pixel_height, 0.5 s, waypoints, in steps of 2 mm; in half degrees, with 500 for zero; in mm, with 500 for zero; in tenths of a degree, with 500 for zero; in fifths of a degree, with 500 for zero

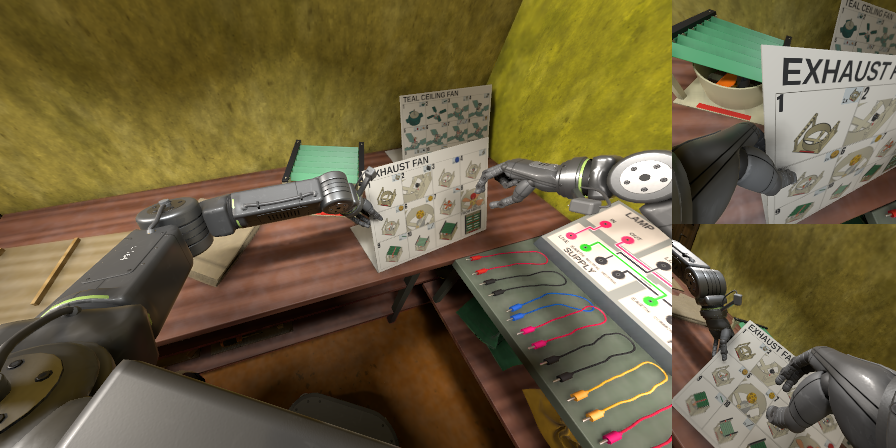R 312 327 361, -27 94 20, -47 -31 82, 25, tips 13 20 104, 20 58 105, 6 58 105, -9 34 55, -18 33 50. L 113 468 435, 78 62 -9, 28 -49 -83, 0, tips 13 -33 104, 14 -43 104, 4 -43 104, -12 -42 103, -24 -42 92. Base. Head 14 49. Camera 1417, 0 75 66, 100 0 0

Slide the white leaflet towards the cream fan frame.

R487195545500500500501t500500500i500500500m500500500r500500500l499500499 L355221474500502500500t504472486i502512494m500506497r502508496l500499500 B500500500 E499500
